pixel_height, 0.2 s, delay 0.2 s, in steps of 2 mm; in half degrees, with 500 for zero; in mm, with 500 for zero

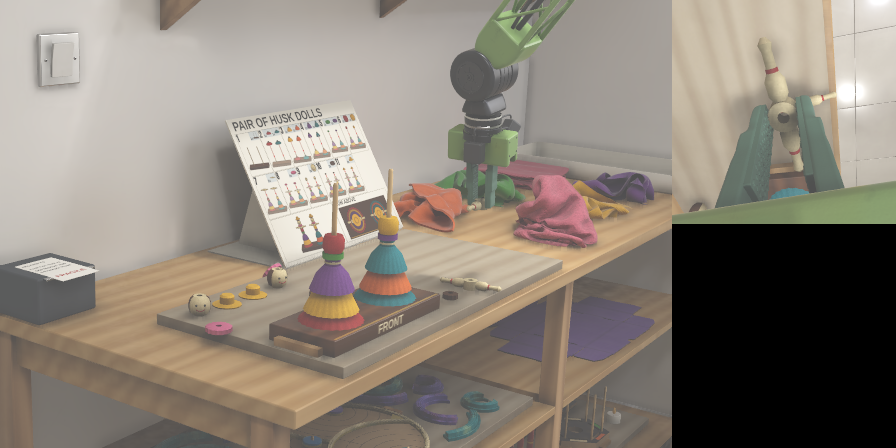R 269 435 1914, 6 99 13, 86 2 -51, 21. Camera 1389, 1 24 97, 100 -3 0

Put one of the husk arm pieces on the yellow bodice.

R455176509498505501493
